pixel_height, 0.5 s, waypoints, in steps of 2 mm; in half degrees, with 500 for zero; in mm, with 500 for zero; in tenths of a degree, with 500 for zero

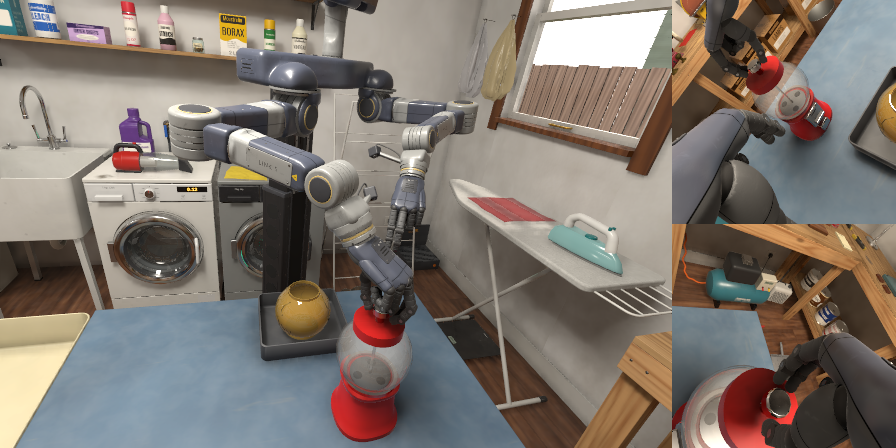R 116 379 468, 0 100 0, 87 0 -48, 35, tips 15 22 124, 24 72 125, 6 72 125, -10 40 66, -22 39 59. L 175 358 725, 0 100 0, 24 0 97, 96, tips 15 13 123, 24 -106 124, 6 -106 125, -10 -40 66, -21 -39 60. Base. Camera 1468, 4 43 90, 100 -9 0

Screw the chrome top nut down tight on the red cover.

R381308544500398500499t500500500i500499500m500500500r500500500l500500500 L394232555t500500500i500500500m500499500r500500500l499500499 B500500500
